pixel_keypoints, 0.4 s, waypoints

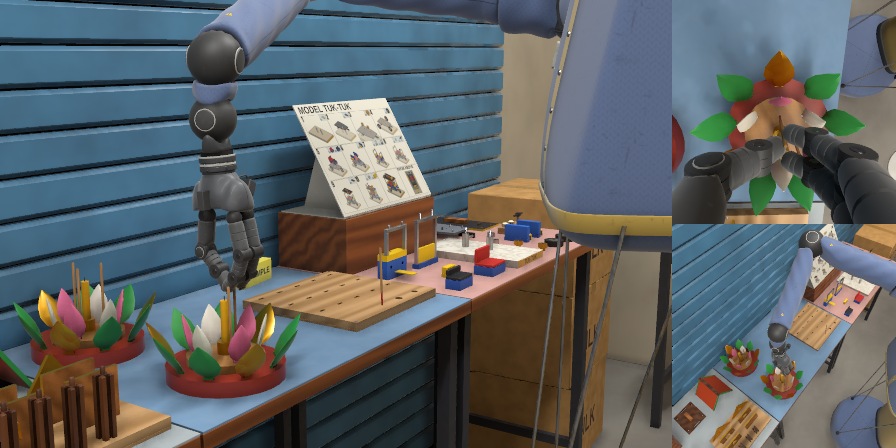R -175 90 1465, 9 98 16, 81 2 -58, 0, tips 0 -10 176, 15 8 179, -15 8 177. Base. Camera 503, -1 -98 -19

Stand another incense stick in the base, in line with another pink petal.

R385480501389586501398587501t500500500i500501500m500501500 B500500500
